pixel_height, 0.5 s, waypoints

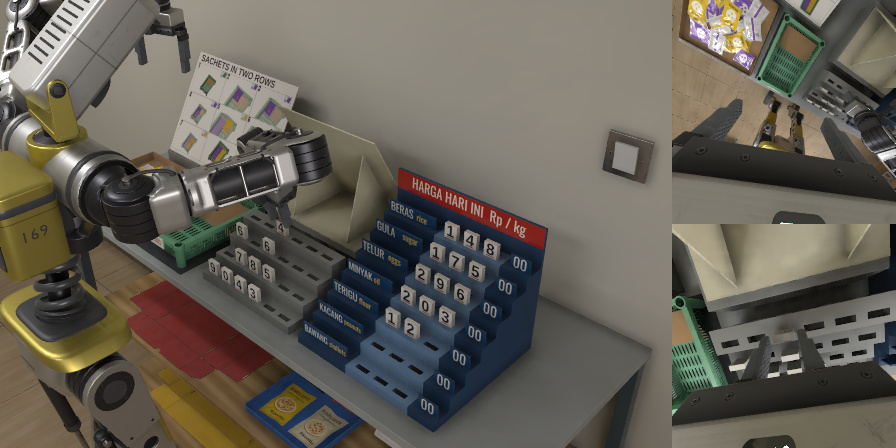R -145 888 1460, 18 97 18, 71 0 -70, 37. L -393 573 1613, 0 100 0, 88 0 -47, 110. Base. Camera 1043, -1 53 85, 100 2 0

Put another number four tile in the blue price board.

R281222139500500500500 L163062469
